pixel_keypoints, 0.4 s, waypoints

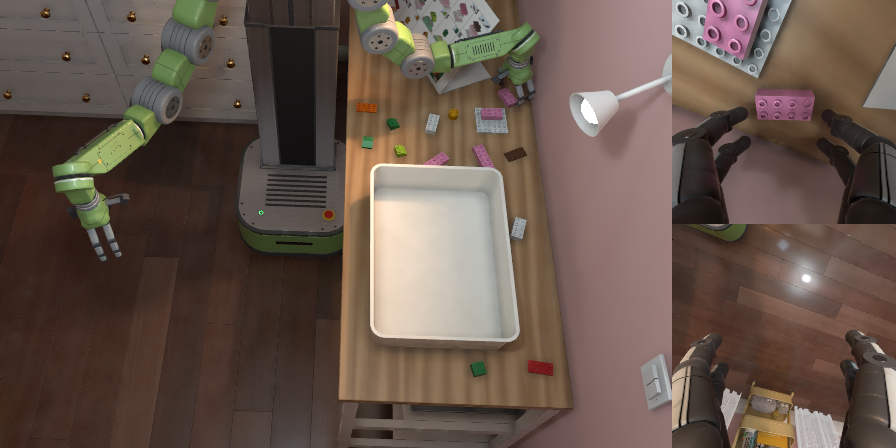R -586 18 1669, -2 48 88, 32 84 -45, 126, tips 18 -74 147, 18 74 147, -18 74 147, -18 -74 147. L 565 -424 2077, 16 38 91, -45 -79 41, 77, tips 18 47 147, 18 -46 147, -18 -46 147, -18 46 147. Base. Camera 1648, 3 -48 -88

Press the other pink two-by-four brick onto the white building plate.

R256474500266474500275545500t500500500i500500500m500500500r500500500 L678270506670293503681314509t500486499i500515499m500517499r500483499 B500500500
